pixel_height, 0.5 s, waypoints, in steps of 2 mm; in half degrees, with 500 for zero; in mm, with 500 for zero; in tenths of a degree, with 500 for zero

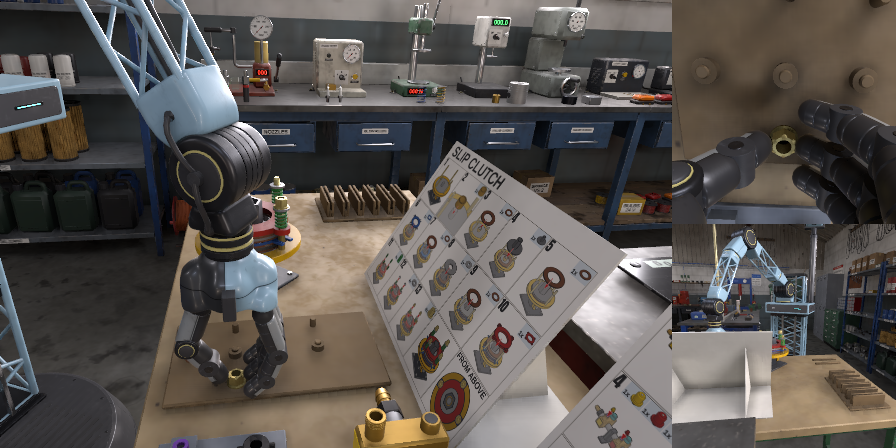R -115 434 490, 0 100 1, 98 0 19, 18, tips 0 -22 176, 30 19 178, 0 19 178, -30 19 178. Base. Camera 1308, 2 41 91, 100 -4 0

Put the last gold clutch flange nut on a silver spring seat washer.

R235369435500500500482t500522491i500489496m500486495r500489496 B500500500
